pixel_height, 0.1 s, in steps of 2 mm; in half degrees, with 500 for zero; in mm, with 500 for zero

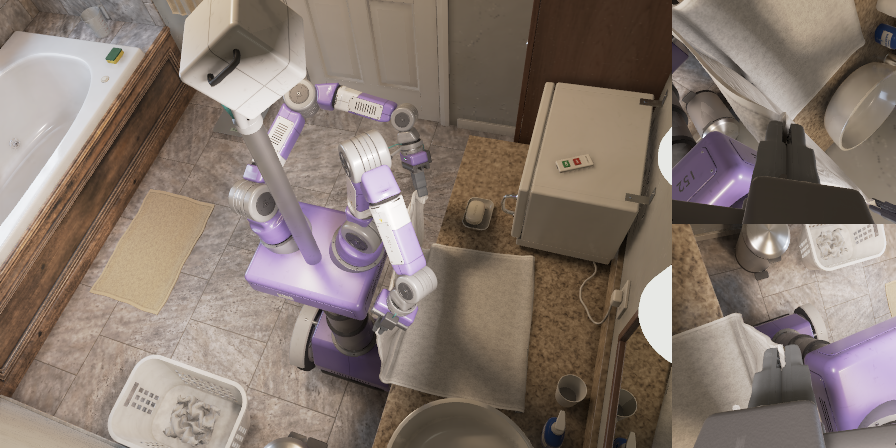R -132 1331 489, -46 88 -9, -82 -39 43, 4. L 1 1381 910, 12 77 -63, 36 -63 -69, 5. Camera 2567, -16 85 51, 98 18 0

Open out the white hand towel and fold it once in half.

R379326618500500500496 L420191593500500501495
